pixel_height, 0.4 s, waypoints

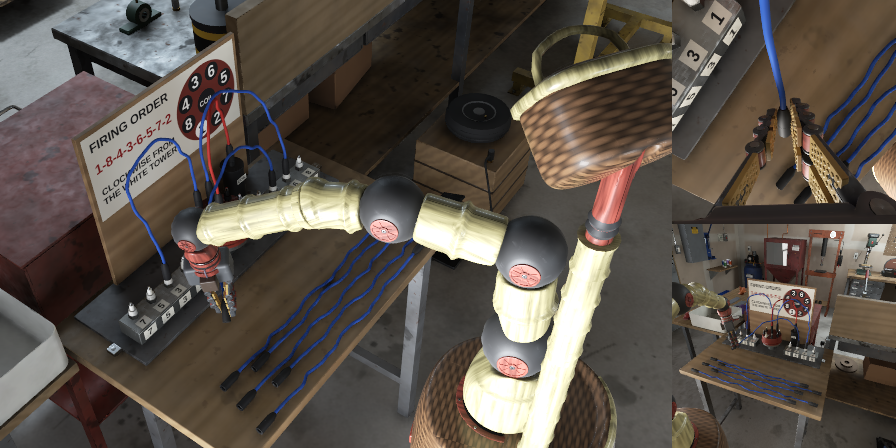R -245 1351 1125, 9 98 16, 99 -11 8, 16. Base. Camera 1440, 0 70 71, 100 0 0

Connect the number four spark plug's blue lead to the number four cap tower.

R215260146565473516484 B501500500
